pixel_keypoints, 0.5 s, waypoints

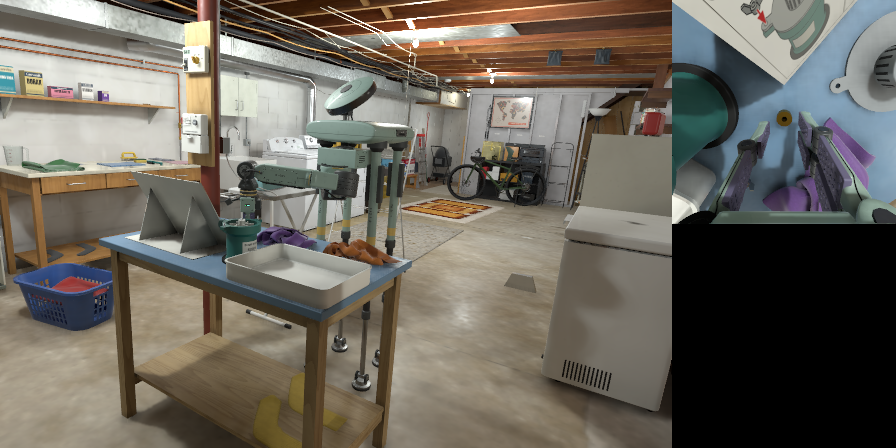R -336 39 1630, -5 97 22, -13 -23 96, 36. Base. Camera 478, 5 -97 -22

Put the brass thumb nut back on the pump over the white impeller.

R412482505411529516412526494 B500500500
